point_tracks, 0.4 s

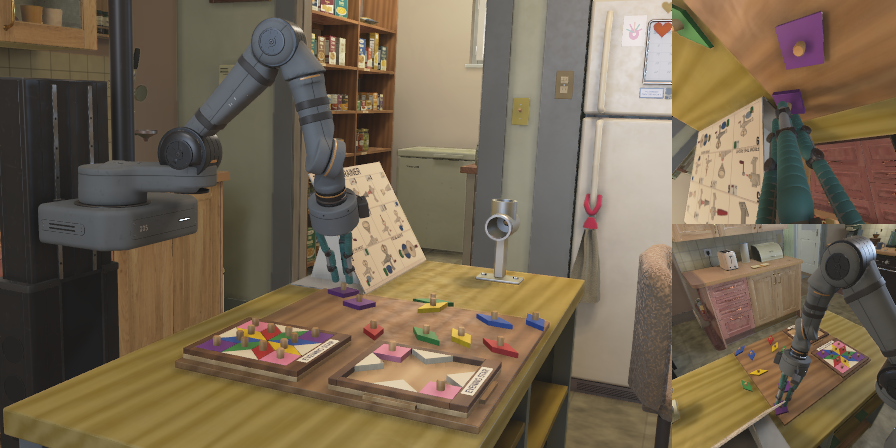R 16 110 1608, 13 82 56, -32 57 -75, 21. Base. Camera 1256, 3 -99 -17
0: (335.6, 228.8, 1.540)
1: (345.5, 267.6, 1.623)
2: (339.5, 279.3, 1.592)
base: (0.000, 0.000, 0.000)

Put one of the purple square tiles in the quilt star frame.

0: (335.8, 235.3, 1.542)
1: (345.7, 273.7, 1.625)
2: (339.7, 285.6, 1.594)
